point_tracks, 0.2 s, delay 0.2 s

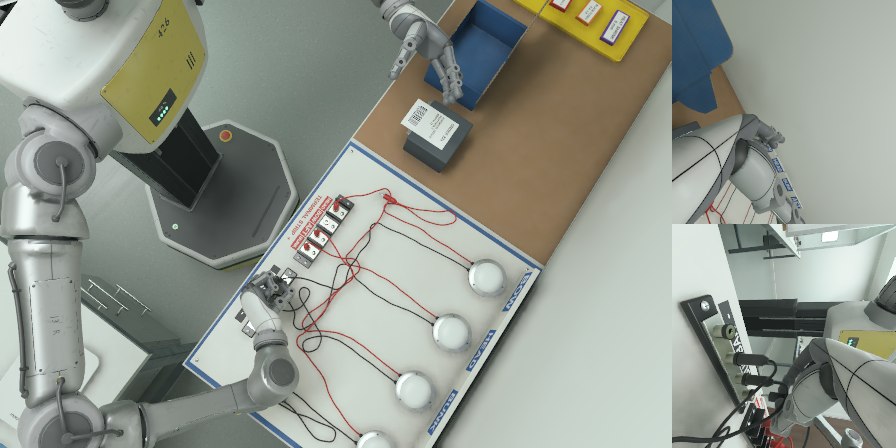R -124 116 1019, 40 -55 73, -80 -60 0, 3, tips 17 32 122, 20 54 123, 7 49 68, -11 47 60. L 159 -250 834, -13 95 -29, -92 -23 -32, 104, tips 9 10 133, 25 -112 135, 6 -113 135, -11 -113 131. Base. Camera 1093, 2 -20 -98
0: (247.2, 315.2, 0.931)
1: (281.5, 280.0, 1.019)
2: (273.1, 273.7, 1.019)
3: (0.017, 0.032, 0.122)
4: (0.020, 0.054, 0.123)
5: (0.007, 0.049, 0.068)
6: (-0.011, 0.047, 0.060)
10: (430.4, 24.9, 0.869)
11: (394.6, 69.5, 0.815)
12: (454.7, 92.2, 0.854)
13: (0.009, 0.010, 0.133)
14: (0.025, -0.112, 0.135)
15: (0.006, -0.113, 0.135)
16: (-0.011, -0.113, 0.131)
base: (0.000, 0.000, 0.000)

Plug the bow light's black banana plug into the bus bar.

0: (247.9, 315.2, 0.939)
1: (281.8, 279.8, 1.026)
2: (274.4, 274.3, 1.026)
3: (0.018, 0.047, 0.117)
4: (0.023, 0.040, 0.115)
6: (-0.011, 0.046, 0.060)
10: (430.4, 25.0, 0.869)
11: (394.6, 69.5, 0.815)
12: (454.7, 92.2, 0.855)
